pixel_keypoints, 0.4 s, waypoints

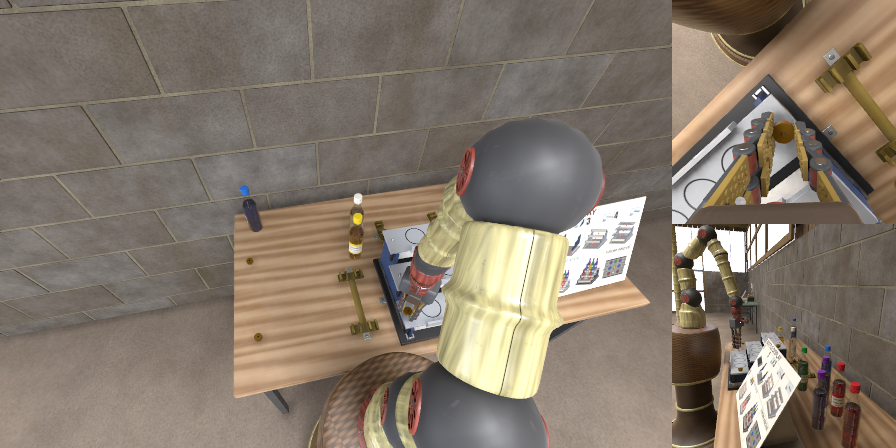R 211 250 889, -1 63 77, -88 -37 29, 22. Base. Camera 1716, 0 -63 -77

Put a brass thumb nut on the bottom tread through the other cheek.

R579596503576629504566622501 B500500500
